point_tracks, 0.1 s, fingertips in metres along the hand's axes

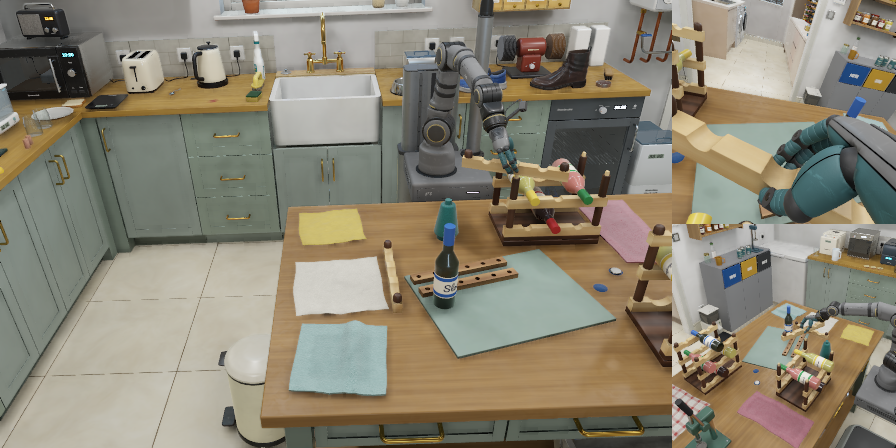R 482 -154 1484, 49 83 27, -40 48 -78, 18, tips 13 25 104, 19 55 105, 5 55 105. Base. Camera 908, -4 -86 -51
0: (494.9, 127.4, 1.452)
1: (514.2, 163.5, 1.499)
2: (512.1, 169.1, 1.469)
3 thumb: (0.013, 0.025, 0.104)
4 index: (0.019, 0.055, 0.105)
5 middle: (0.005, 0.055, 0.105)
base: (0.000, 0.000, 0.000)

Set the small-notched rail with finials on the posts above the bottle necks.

0: (519.3, 117.5, 1.439)
1: (536.9, 153.7, 1.489)
2: (537.5, 157.2, 1.470)
3 thumb: (0.014, 0.038, 0.100)
4 index: (0.019, 0.048, 0.103)
5 middle: (0.005, 0.048, 0.102)
